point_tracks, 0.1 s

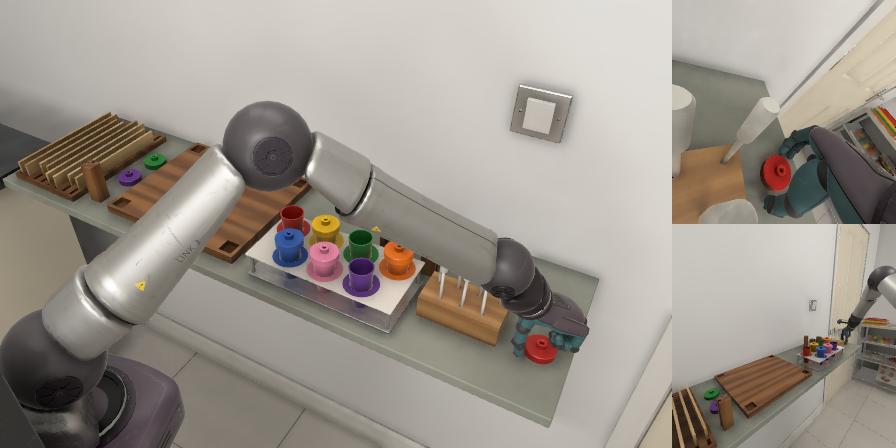R 328 191 938, 1 78 63, 97 -16 19, 60, tips 15 7 125, 24 82 125, 6 82 126, -10 40 66, -22 39 60. Base. Camera 762, -1 -78 -63
0: (559.1, 289.6, 0.863)
1: (518.7, 348.2, 0.930)
2: (564.1, 337.9, 0.946)
3: (0.015, 0.007, 0.125)
4: (0.024, 0.082, 0.125)
5: (0.006, 0.082, 0.126)
6: (-0.010, 0.040, 0.066)
7: (-0.022, 0.039, 0.060)
base: (0.000, 0.000, 0.000)

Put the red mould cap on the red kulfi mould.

0: (557.6, 291.6, 0.866)
1: (519.5, 349.4, 0.934)
2: (561.0, 339.9, 0.949)
3: (0.015, 0.008, 0.125)
4: (0.024, 0.077, 0.125)
5: (0.006, 0.076, 0.126)
